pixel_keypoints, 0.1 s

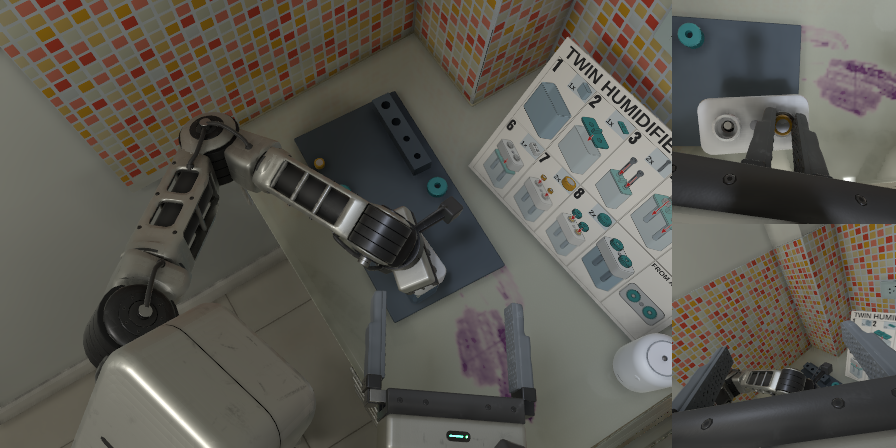R 97 78 566, 5 -90 43, 99 10 9, 110. L 136 58 991, 39 22 89, 28 90 -34, 18. Base. Camera 1108, -5 -34 -94

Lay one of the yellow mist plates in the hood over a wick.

L564535499593578497582534501 B500500500
